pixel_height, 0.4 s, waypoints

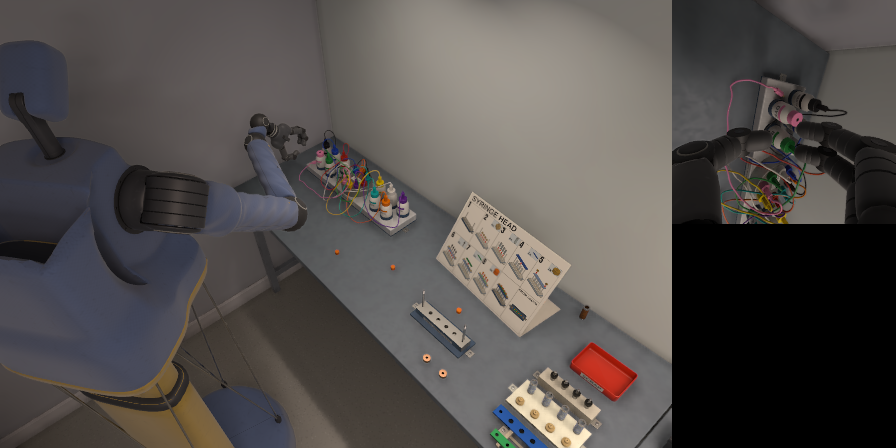R -287 1208 1723, 48 79 37, 52 -61 60, 26, tips 0 -25 159, 15 24 160, -15 24 160. Base. Camera 1402, -7 70 71, 99 10 0

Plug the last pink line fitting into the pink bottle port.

R298151179471462499499t500500500i500500500m500500500 B500500500
